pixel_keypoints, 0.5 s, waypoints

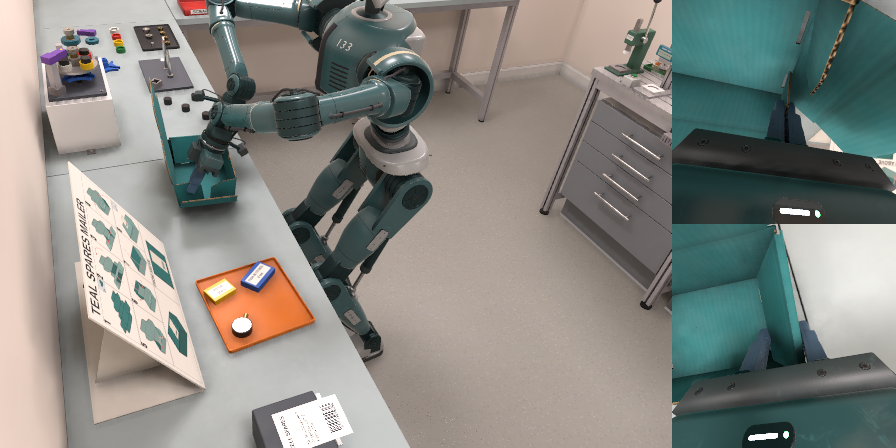R -363 -215 1578, -54 70 47, -30 -68 66, 41. L -361 -93 1406, -50 77 40, 33 59 -73, 2. Base. Camera 915, 8 -76 -64

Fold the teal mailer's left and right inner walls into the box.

R391337502372389512369374502 L376387502357448502356444499 B500500500
